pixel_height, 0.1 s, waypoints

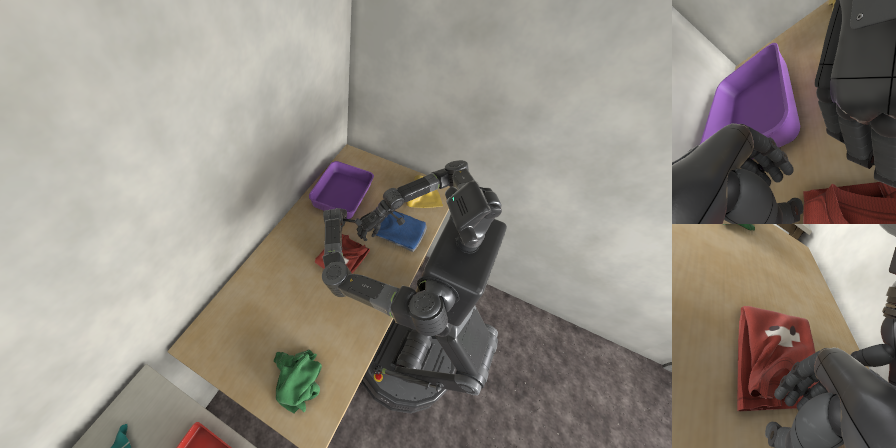R 153 1299 906, 0 100 0, -91 0 -41, 25, tips 15 27 124, 21 67 125, 4 67 125, -12 67 122, -27 69 109. L 26 1300 963, 0 100 0, -21 0 -98, 25, tips 15 -27 124, 21 -67 125, 4 -67 125, -12 -67 122, -28 -69 109. Base. Camera 1383, 0 80 60, 100 0 0

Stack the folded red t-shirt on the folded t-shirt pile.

R366238083500498500499t500498500i500501500m500500500l500500500 L338228082500500500499t500500500i500500500m500500500l500500500 B500484501
